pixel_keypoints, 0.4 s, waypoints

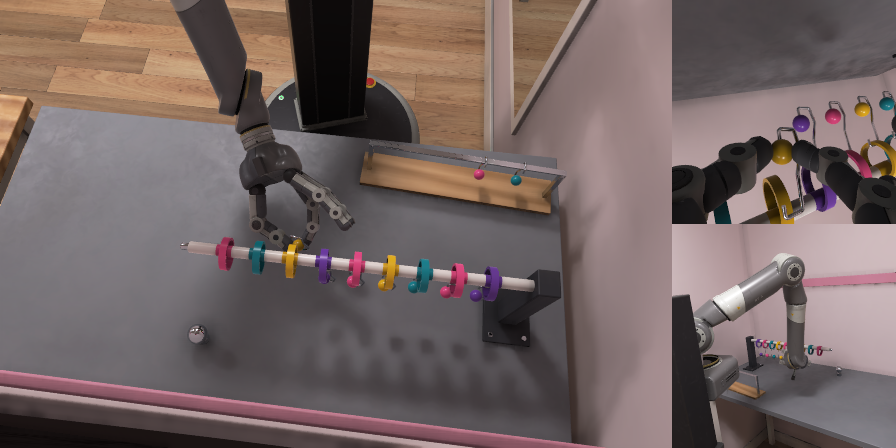R -72 23 910, 36 93 5, 92 -35 -16, 14, tips 0 -21 175, 30 95 176, 0 16 178, -30 95 176. Base. Camera 1784, 0 -38 -92

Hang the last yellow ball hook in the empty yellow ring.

R435442496459533497469526504t500510496i500500500m500486494r500500500 B500500500
